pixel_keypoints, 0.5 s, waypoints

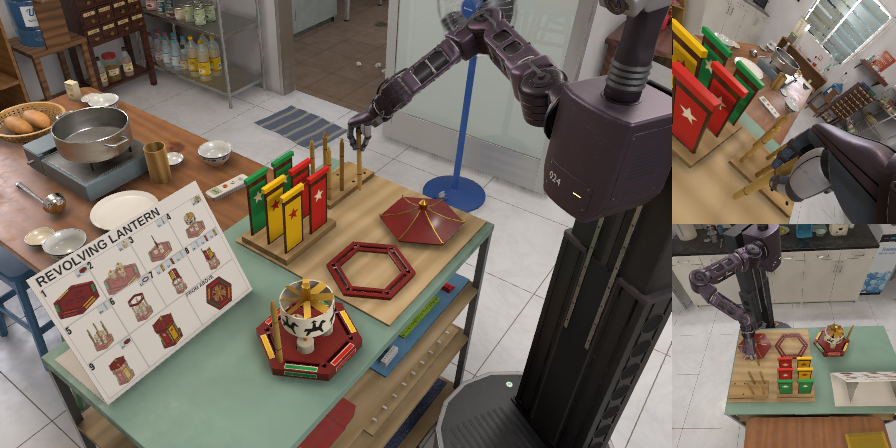R 62 -207 1605, 0 78 62, -82 -36 45, 7, tips 13 30 104, 20 48 106, 6 50 105, -8 34 52, -18 33 47. Base. Camera 1049, 0 -78 -62

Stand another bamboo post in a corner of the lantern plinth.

R507355431510420436504417433t500504499i500497500m500498499r500501499l501501499 B500500500
